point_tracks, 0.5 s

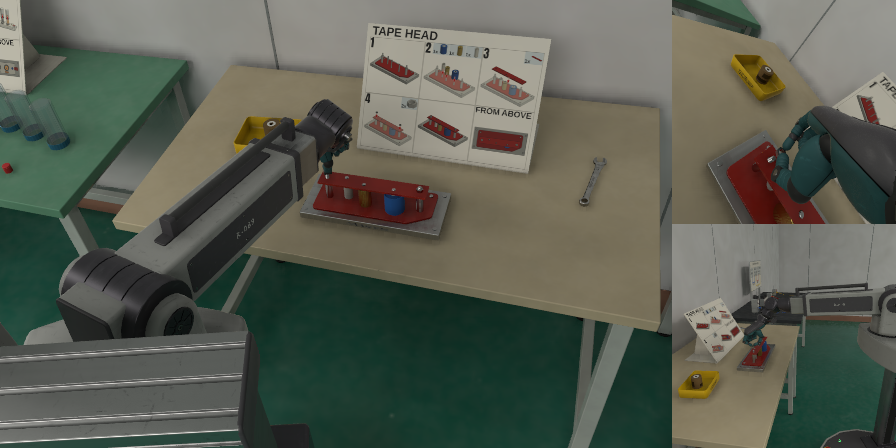R -19 -126 1459, 9 70 71, -8 -70 71, 0, tips 18 37 104, 19 58 104, 7 33 72, -8 29 66, -18 30 58. Base. Camera 1058, -10 -70 -71
0: (320.9, 122.0, 1.375)
1: (326.8, 168.9, 1.452)
2: (326.2, 163.1, 1.466)
3: (0.018, 0.037, 0.104)
4: (0.019, 0.058, 0.104)
5: (0.007, 0.033, 0.072)
6: (-0.008, 0.029, 0.066)
7: (-0.018, 0.030, 0.058)
base: (0.000, 0.000, 0.000)

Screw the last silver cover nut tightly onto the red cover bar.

0: (322.1, 122.3, 1.375)
1: (328.0, 169.4, 1.452)
2: (327.3, 163.6, 1.466)
3: (0.018, 0.039, 0.102)
4: (0.020, 0.053, 0.101)
6: (-0.008, 0.029, 0.064)
7: (-0.016, 0.030, 0.059)
